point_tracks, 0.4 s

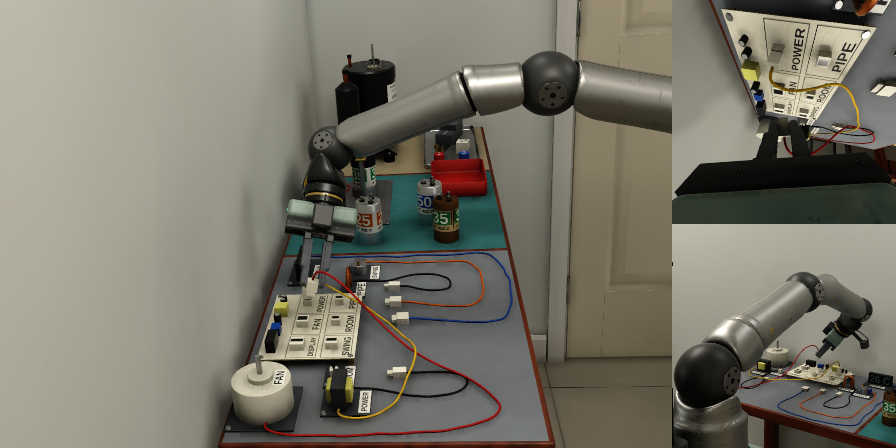R -37 88 1298, -13 96 -27, 99 15 7, 16. Camera 700, -8 -91 -41
0: (321.8, 206.6, 1.330)
1: (300.6, 276.6, 1.296)
2: (323.3, 279.9, 1.299)

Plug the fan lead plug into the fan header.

0: (313.8, 227.2, 1.359)
1: (296.8, 295.4, 1.319)
2: (309.0, 297.1, 1.318)
